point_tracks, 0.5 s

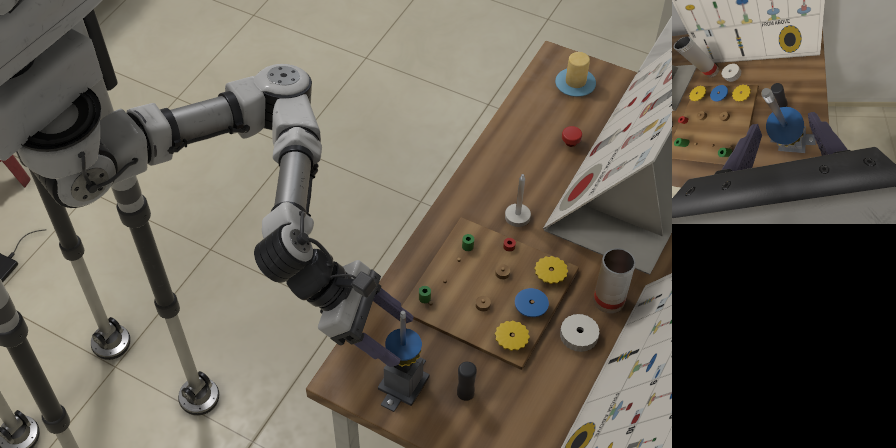R 89 167 1632, 73 57 39, -29 77 -57, 66. Camera 1528, -5 -61 -79
0: (336.5, 292.3, 1.585)
1: (403.2, 312.7, 1.657)
2: (388.0, 360.9, 1.607)

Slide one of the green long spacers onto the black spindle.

0: (308.1, 250.7, 1.618)
1: (370.5, 278.7, 1.685)
2: (362.0, 308.4, 1.654)
